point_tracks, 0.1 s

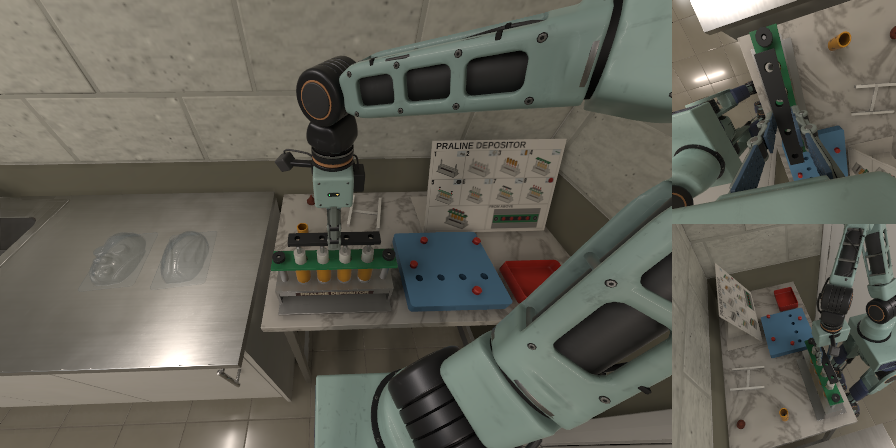R -4 23 515, 1 67 74, -3 -74 67, 27. Base. Camera 647, 0 -68 -74
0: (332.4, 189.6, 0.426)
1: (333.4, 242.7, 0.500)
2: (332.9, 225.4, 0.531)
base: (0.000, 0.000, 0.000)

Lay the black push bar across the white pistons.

0: (331.8, 192.7, 0.433)
1: (332.9, 243.2, 0.509)
2: (332.4, 229.6, 0.534)
